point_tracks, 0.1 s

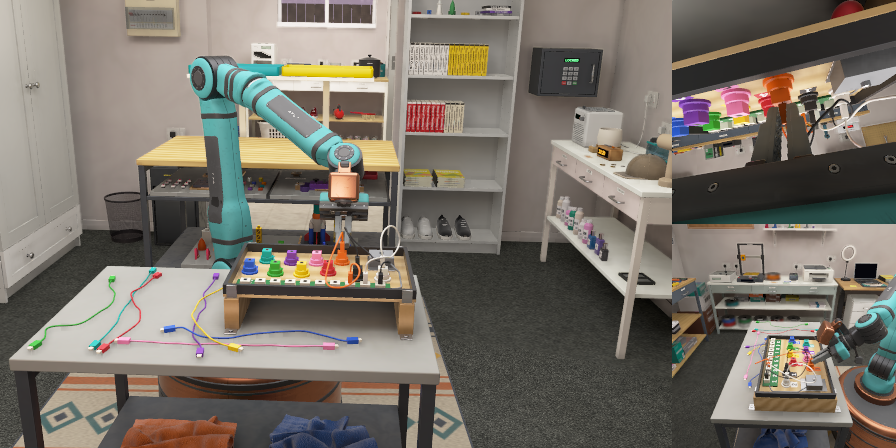R 15 39 1428, -4 82 -58, 100 3 -3, 8. Camera 568, 2 -96 -29
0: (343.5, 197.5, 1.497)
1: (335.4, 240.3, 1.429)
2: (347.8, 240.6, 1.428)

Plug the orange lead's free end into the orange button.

0: (343.6, 197.3, 1.497)
1: (332.2, 240.0, 1.429)
2: (351.4, 240.5, 1.427)
